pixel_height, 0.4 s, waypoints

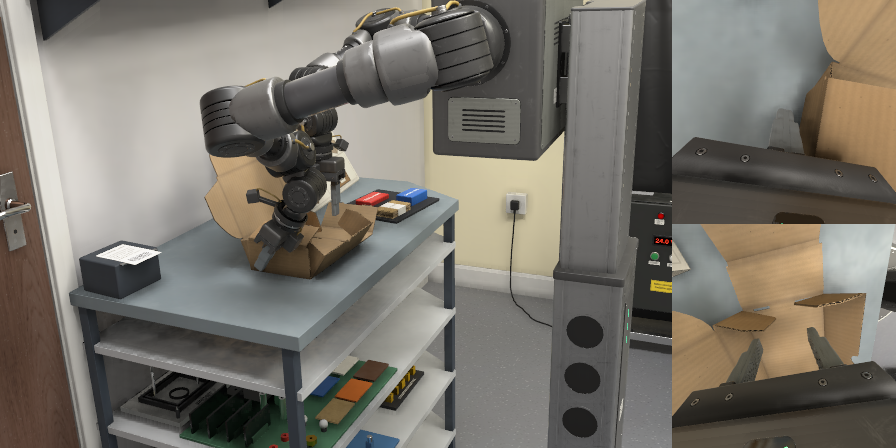R -62 539 1713, -1 100 0, 90 0 -45, 63. L -187 593 1523, -50 82 27, 45 -2 89, 0. Base. Camera 628, -2 32 95, 100 5 0

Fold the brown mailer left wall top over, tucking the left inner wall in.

R343198105500503499500 L259265031498500502500 B500500500
